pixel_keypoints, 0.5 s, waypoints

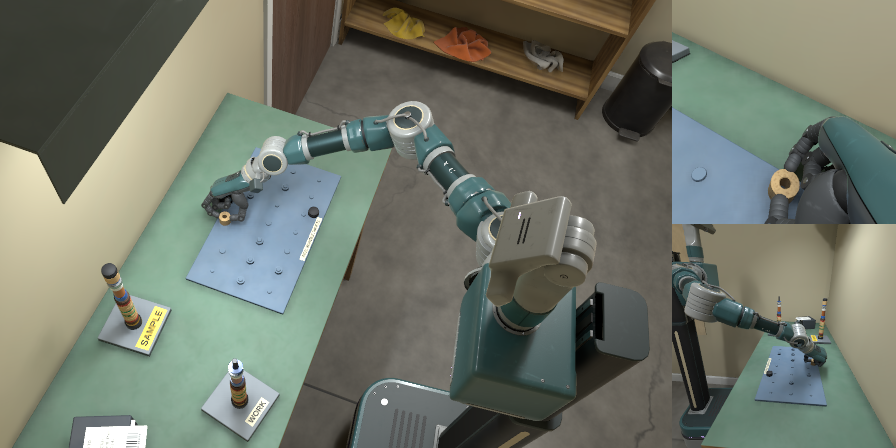R -274 -11 1517, -15 81 57, -98 -19 1, 13, tips 17 27 107, 17 65 108, 6 44 64, -9 41 57, -21 41 52. Camera 1332, 10 -52 -85

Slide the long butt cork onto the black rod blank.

R390419464392484466384482466t500505498i501492497m500501498r499503498l500500500
